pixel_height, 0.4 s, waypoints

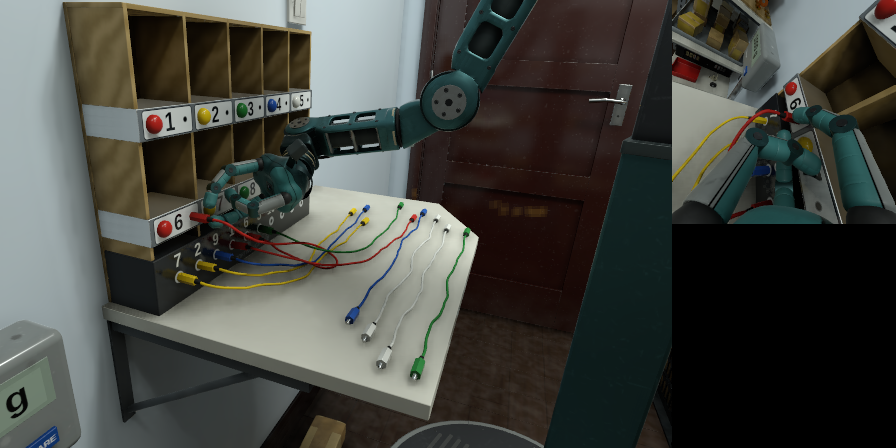R -163 225 628, -70 28 -65, -71 -22 67, 30, tips 0 29 107, 18 10 152, -17 10 152. Base. Camera 353, 1 35 94, 100 -4 0

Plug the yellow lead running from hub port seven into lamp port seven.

R271187156514512484501t500500500i500500500m499500499 B500500500
